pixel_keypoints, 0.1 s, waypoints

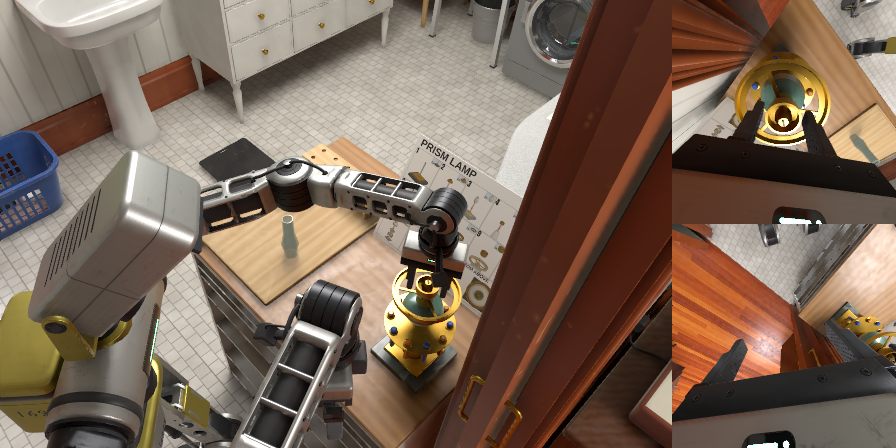R -5 238 792, 0 66 75, -5 -75 66, 110. L 175 119 1063, -1 67 74, -95 -24 20, 54. Base. Camera 1151, 0 -66 -75

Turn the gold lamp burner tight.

R495686499 L599531500572596488608586512 B500500500
